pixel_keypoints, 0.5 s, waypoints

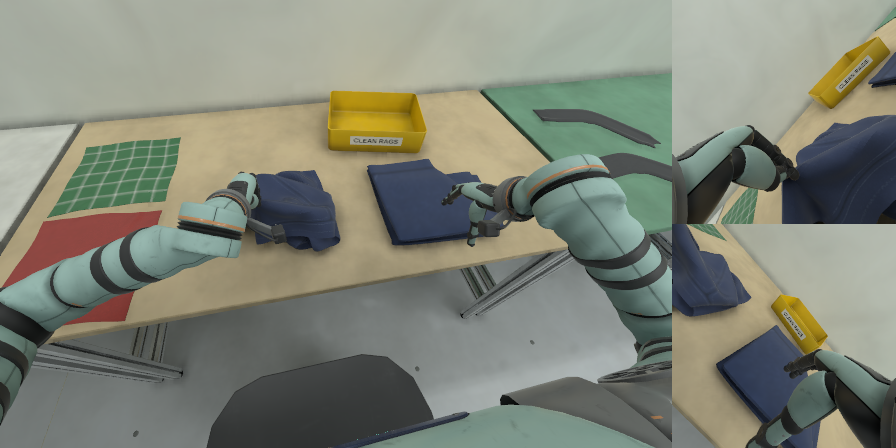R 239 -8 497, -2 58 81, -20 -80 57, 81, tips 13 -10 103, 18 89 104, 3 90 105. L -161 -46 514, -5 23 97, 8 97 -22, 0, tips 12 -44 101, 17 -34 102, 5 -47 106. Base. Head -12 49. Camera 534, 2 -58 -81

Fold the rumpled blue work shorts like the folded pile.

R652424501 L381391397409439427409424424t505479486i498513492m499512494 B500499500
